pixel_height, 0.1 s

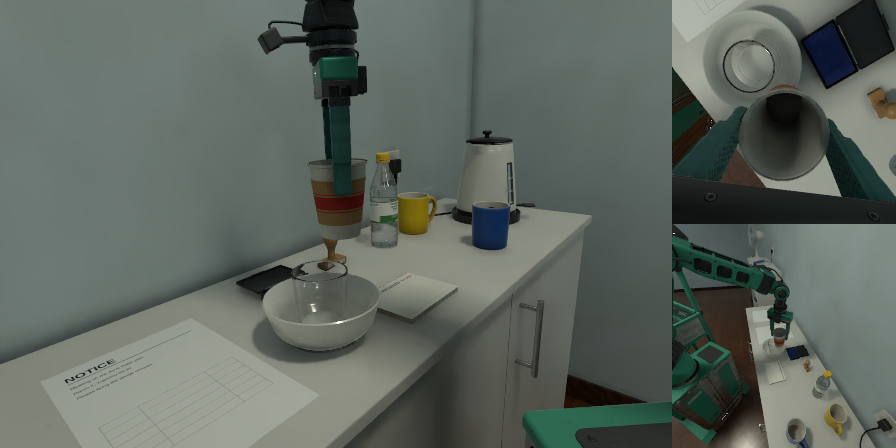R -2 104 611, 0 100 0, -13 0 99, 80. Camera 319, -1 27 96, 100 5 0

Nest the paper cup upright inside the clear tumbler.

R322189211499500500499
